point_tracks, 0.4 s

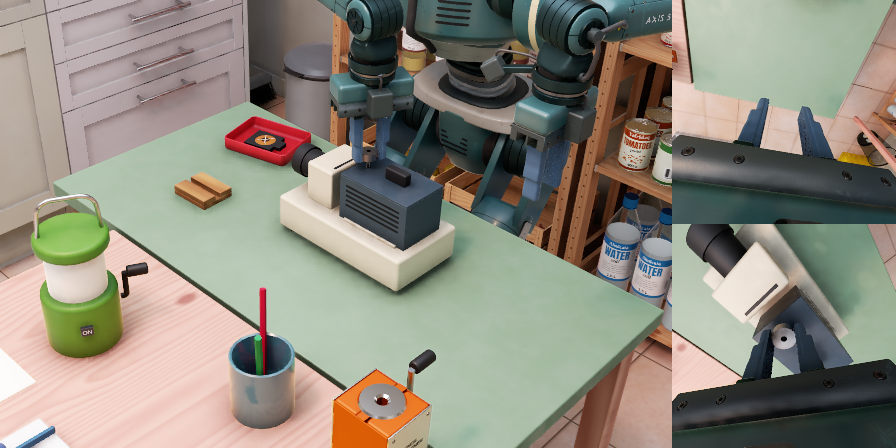R 48 -106 1380, -2 83 56, 95 -16 26, 25. L 256 -51 1168, -3 83 56, 69 -38 61, 36. Base. Camera 854, 3 -83 -56
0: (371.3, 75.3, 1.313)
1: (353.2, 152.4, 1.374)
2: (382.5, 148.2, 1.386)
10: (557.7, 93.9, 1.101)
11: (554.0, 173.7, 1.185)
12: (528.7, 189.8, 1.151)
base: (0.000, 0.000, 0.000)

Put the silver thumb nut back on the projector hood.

0: (370.8, 81.9, 1.319)
1: (356.0, 158.0, 1.382)
2: (378.8, 154.6, 1.391)
10: (557.6, 93.8, 1.101)
11: (554.0, 173.7, 1.185)
12: (528.6, 189.7, 1.151)
